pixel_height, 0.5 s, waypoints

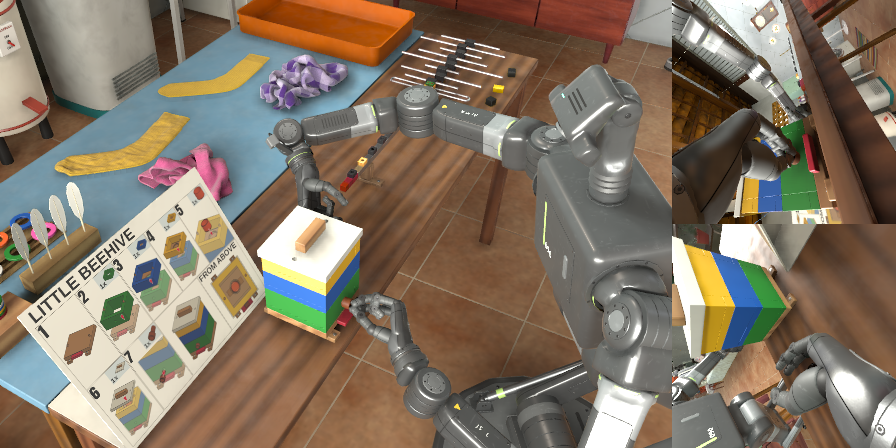R 7 947 1104, 82 0 -58, -37 77 -52, 25, tips 15 27 124, 23 67 125, 6 67 125, -10 40 66, -21 40 59. L 43 995 866, -87 0 49, -47 26 -84, 0, tips 15 -43 123, 24 -50 125, 6 -51 124, -10 -41 65, -21 -40 59. Base. Camera 1050, 0 67 75, 100 0 0

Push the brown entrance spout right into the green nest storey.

R338210104500500500501t500500500i500500500m500500500r500500500l500500500 L350305054t505468483i495517492m499515491r499500494l501499496 B500500501
